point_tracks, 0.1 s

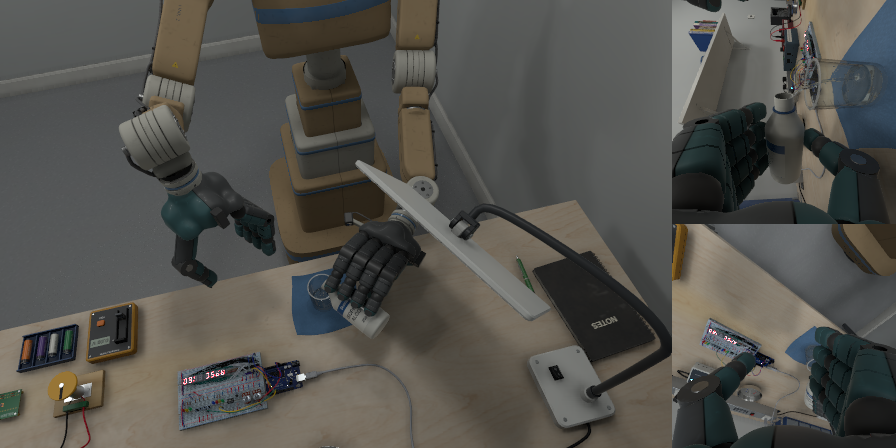R -193 56 804, 23 67 71, 67 -63 38, 84, tips 0 -56 180, 43 53 184, 14 53 184, -14 53 184, -43 53 184. L 36 143 834, -54 75 -39, 6 49 87, 48, tips 0 40 180, 43 -35 184, 14 -35 184, -14 -35 184, -43 -35 184. Camera 875, -5 -55 -83
0: (200.9, 208.2, 0.719)
1: (207.9, 272.5, 0.784)
2: (251.1, 235.1, 0.824)
3: (0.000, -0.056, 0.180)
4: (0.043, 0.053, 0.184)
5: (0.014, 0.053, 0.184)
6: (-0.014, 0.053, 0.184)
7: (-0.043, 0.053, 0.184)
10: (384.6, 249.3, 0.880)
11: (354.0, 303.9, 0.863)
12: (353.2, 291.5, 0.804)
13: (0.000, 0.040, 0.180)
14: (0.043, -0.035, 0.184)
15: (0.014, -0.035, 0.184)
16: (-0.014, -0.035, 0.184)
17: (-0.043, -0.035, 0.184)

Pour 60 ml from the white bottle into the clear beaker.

0: (201.0, 208.1, 0.719)
1: (207.7, 272.6, 0.784)
2: (251.3, 235.0, 0.824)
3: (0.000, -0.058, 0.180)
5: (0.014, 0.054, 0.184)
10: (385.1, 248.3, 0.879)
11: (354.4, 301.7, 0.856)
12: (353.9, 292.0, 0.809)
13: (0.000, 0.030, 0.178)
14: (0.043, -0.030, 0.183)
15: (0.014, -0.030, 0.183)
16: (-0.014, -0.030, 0.183)
17: (-0.043, -0.030, 0.183)
